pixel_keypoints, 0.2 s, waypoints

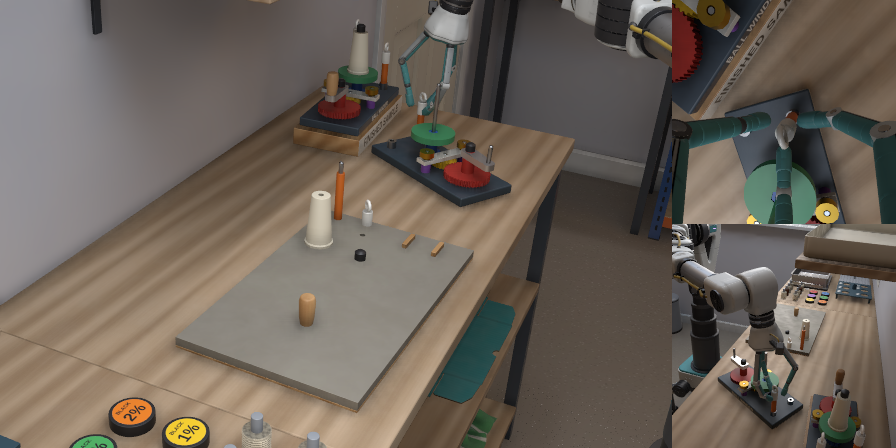R 170 -235 1827, -24 81 53, 94 32 -7, 29, tips 0 -21 199, 18 11 199, -19 11 199. Base. Camera 746, 6 -88 -47

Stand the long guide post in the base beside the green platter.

R604215492576294492596305492t500503500i498499499m502499500 B500500500
